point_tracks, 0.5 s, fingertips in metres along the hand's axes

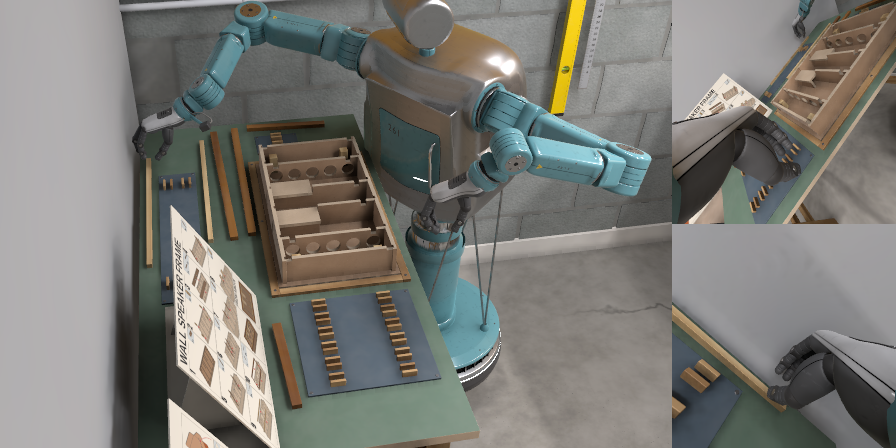R -475 -179 2113, -30 79 53, -93 -12 -34, 20, tips 15 29 125, 21 64 126, 4 64 125. L 224 3 1679, 0 79 61, 100 6 -7, 22, tips 15 -28 125, 21 -65 126, 4 -65 125. Base. Camera 1197, 1 -79 -61
0: (158.6, 113.1, 2.049)
1: (158.0, 154.5, 2.120)
2: (142.2, 152.2, 2.106)
3 thumb: (0.015, 0.029, 0.125)
4 index: (0.021, 0.064, 0.126)
5 middle: (0.004, 0.064, 0.125)
10: (450.0, 176.0, 1.606)
11: (455.2, 225.3, 1.678)
12: (434.4, 224.1, 1.681)
13 thumb: (0.015, -0.028, 0.125)
14 index: (0.021, -0.065, 0.126)
15 middle: (0.004, -0.065, 0.125)
base: (0.000, 0.000, 0.000)

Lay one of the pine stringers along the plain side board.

0: (158.4, 117.6, 2.057)
1: (157.6, 158.8, 2.128)
2: (142.0, 156.3, 2.115)
10: (450.1, 175.9, 1.606)
11: (455.2, 225.2, 1.678)
12: (434.5, 224.0, 1.681)
14 index: (0.021, -0.066, 0.126)
